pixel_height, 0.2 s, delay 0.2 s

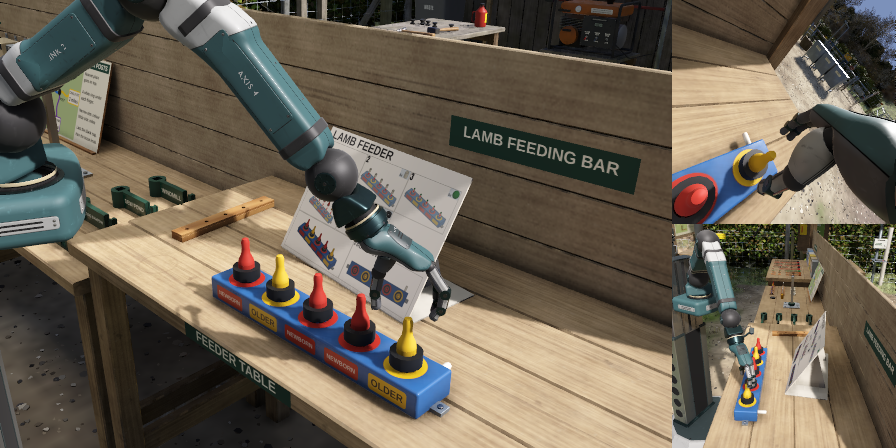R 113 538 893, 1 100 0, 97 -1 -25, 75, tips 15 2 125, 23 91 126, 7 91 126. Base. Camera 698, 0 41 91, 100 -1 0

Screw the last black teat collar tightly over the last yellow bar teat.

R370265220500500500501t500500500i500500500m500500500 B500500500
